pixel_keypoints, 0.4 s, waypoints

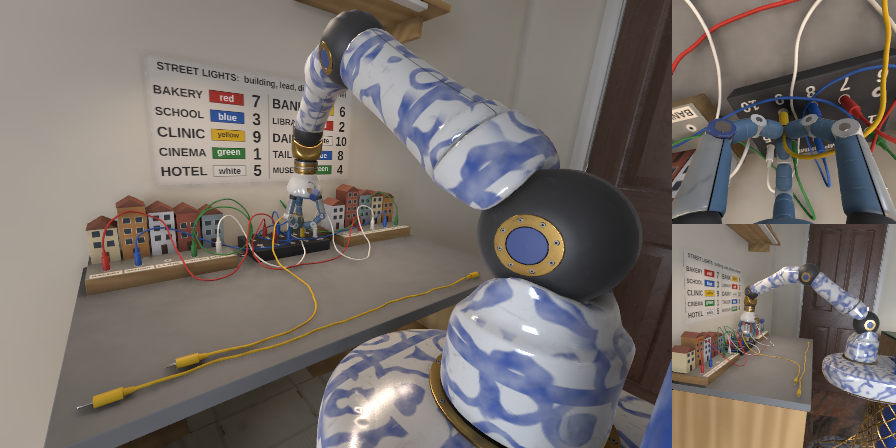R -91 8 830, -9 93 35, -98 -15 13, 4, tips 0 -10 133, 9 5 133, -9 5 133. Base. Camera 279, 4 -97 -25

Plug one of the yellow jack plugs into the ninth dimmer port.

R468445503468510504462508502t500512491i483491486m517490487 B500500500
